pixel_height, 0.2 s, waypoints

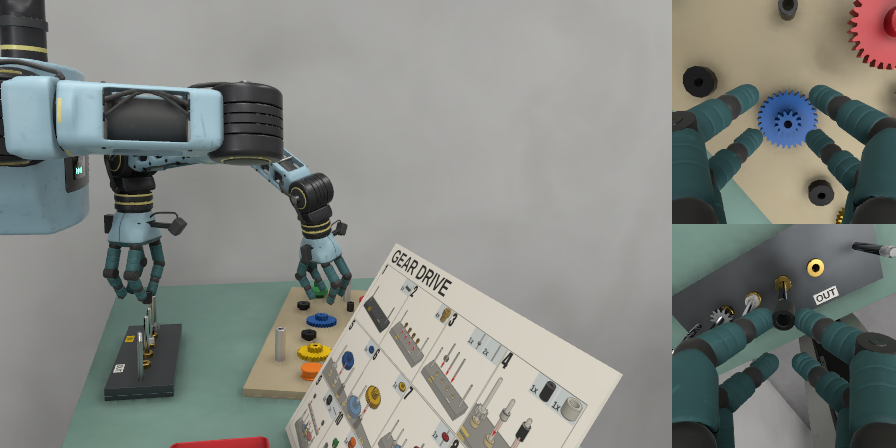R -324 284 915, 0 100 0, -24 0 -97, 12, tips 19 -14 131, 19 14 131, -19 14 131, -19 -12 130. L -9 348 1144, 16 97 21, 79 0 -61, 33, tips 19 24 131, 19 -25 131, -19 -24 131, -19 25 131. Base. Camera 424, 1 17 98, 100 -3 0

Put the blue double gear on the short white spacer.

R136288140500500501496t500501500i500498499m500500500r500500500 L325291077500500500499i500500500m500500500r500500500 B500500495
